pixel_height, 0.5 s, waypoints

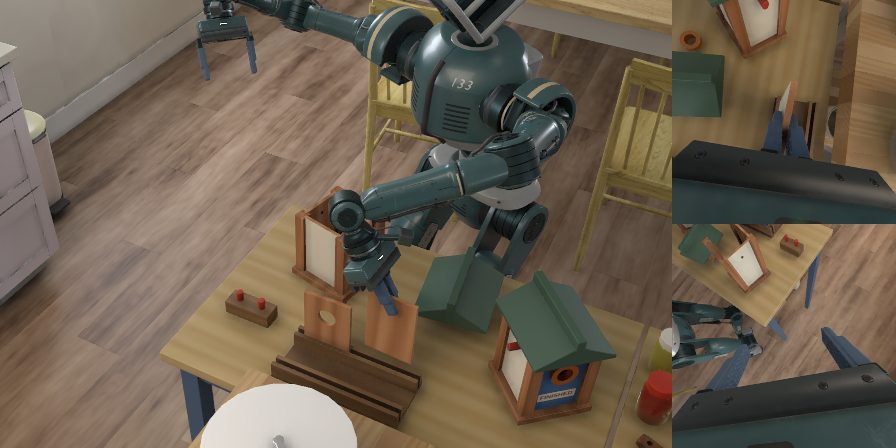R -231 990 1727, 19 81 -56, -95 0 -32, 100. L 121 1105 1087, 43 87 -25, -51 0 -86, 7. Base. Camera 1304, 1 64 77, 100 -1 0

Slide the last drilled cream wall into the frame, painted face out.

R229071314 L382255245500568499493 B500500500
